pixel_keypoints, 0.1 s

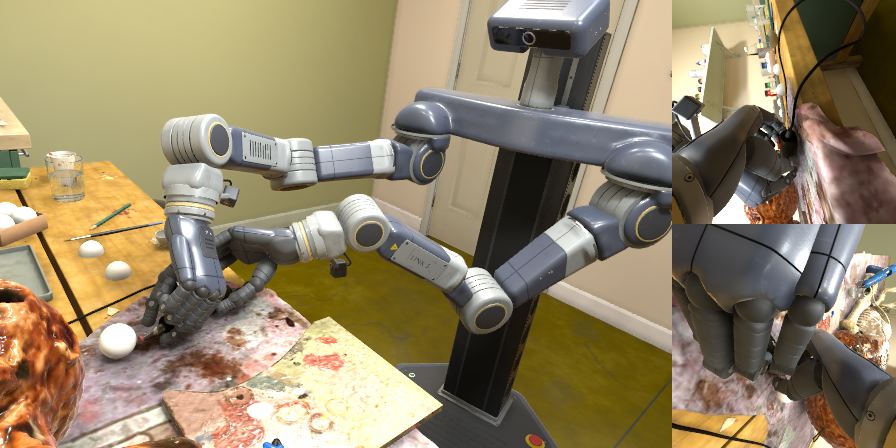R -218 127 567, -62 78 1, 74 60 -30, 8, tips 15 30 125, 15 64 126, 7 42 72, -10 39 64, -22 41 57. L -171 103 636, -57 69 -44, 81 41 -41, 29, tips 15 -26 124, 21 -71 125, 3 -69 124, -12 -66 122, -28 -68 109. Camera 1175, 10 -92 -38

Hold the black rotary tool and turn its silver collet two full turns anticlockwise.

R397560485318636495332667501t500500500i500500500m499501501r500501503l501498502 L431523502386623509369606499t505481495i500516496m500504499r500499500l500500500
